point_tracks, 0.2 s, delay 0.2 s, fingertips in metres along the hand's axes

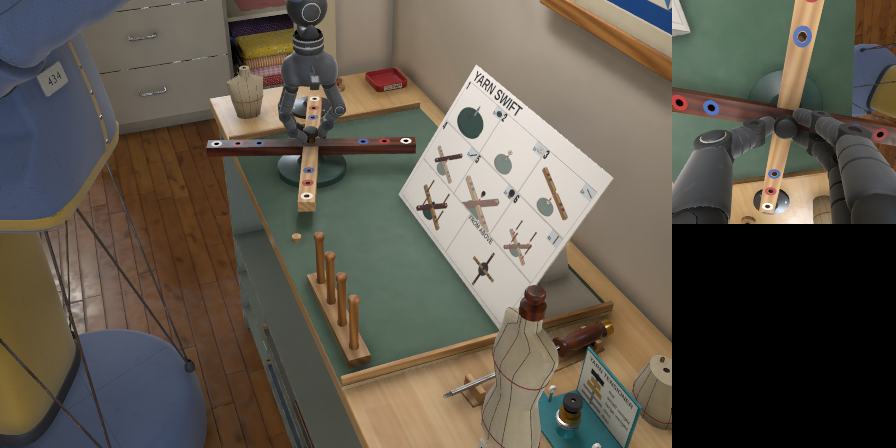R -51 -197 1527, 1 80 60, -99 7 -8, 21, tips 0 -22 176, 15 21 178, -15 22 178. Camera 862, -2 -80 -60
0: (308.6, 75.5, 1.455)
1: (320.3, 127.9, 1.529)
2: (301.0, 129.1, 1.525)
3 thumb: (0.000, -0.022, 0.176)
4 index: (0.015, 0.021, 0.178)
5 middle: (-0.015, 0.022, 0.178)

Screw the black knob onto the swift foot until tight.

0: (308.3, 75.8, 1.454)
1: (315.3, 130.6, 1.520)
2: (305.9, 127.1, 1.532)
3 thumb: (0.000, -0.012, 0.173)
4 index: (0.015, 0.013, 0.175)
5 middle: (-0.015, 0.012, 0.175)
